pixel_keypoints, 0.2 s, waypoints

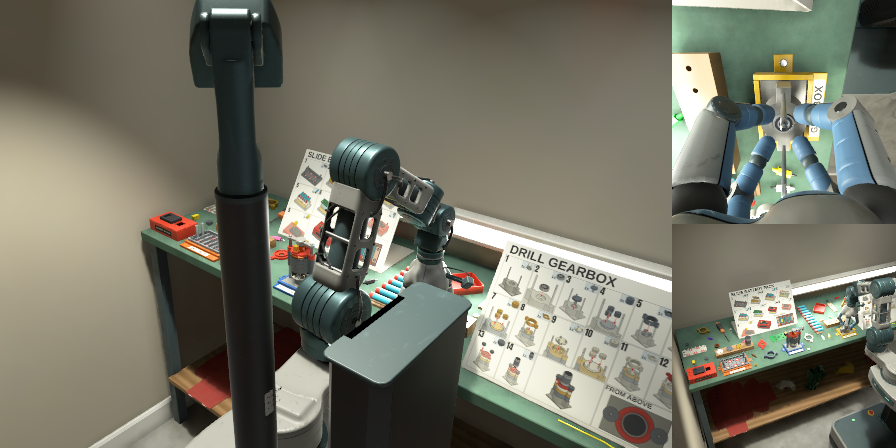R 207 224 1279, -2 91 41, -99 3 -10, 35, tips 0 -27 157, 28 0 157, 0 27 158, -27 0 158. Base. Camera 791, 1 -91 -41

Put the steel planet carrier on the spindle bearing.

R591570498599636499574637498t500501499i501500500m500501500r500500500 B500500500
